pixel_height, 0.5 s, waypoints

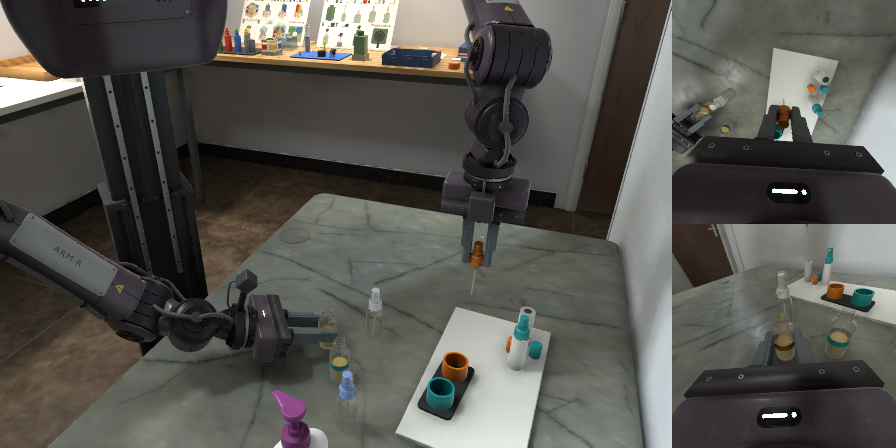R -23 538 645, 93 26 26, 27 0 -96, 27. L 203 403 644, 1 100 1, 93 0 -37, 20. Base. Camera 573, -1 47 88, 100 1 0

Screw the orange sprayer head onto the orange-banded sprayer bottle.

R325327035500501501490 L401245186500542501490 B500500500
